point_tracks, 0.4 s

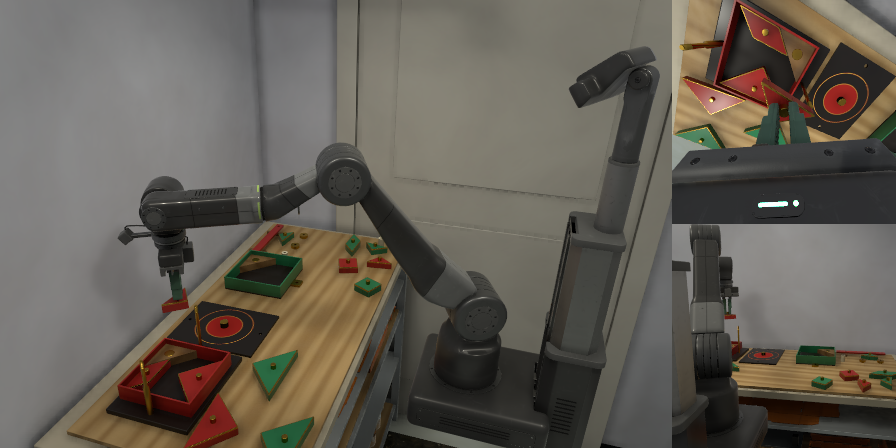R -349 149 1218, 0 90 43, -23 -42 88, 11. Base. Camera 896, 0 -90 -43
0: (169.3, 242.4, 1.166)
1: (176.2, 294.4, 1.205)
2: (176.5, 287.0, 1.232)
base: (0.000, 0.000, 0.000)

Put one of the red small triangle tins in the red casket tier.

0: (148.7, 267.6, 1.146)
1: (156.9, 318.3, 1.189)
2: (156.2, 313.2, 1.206)
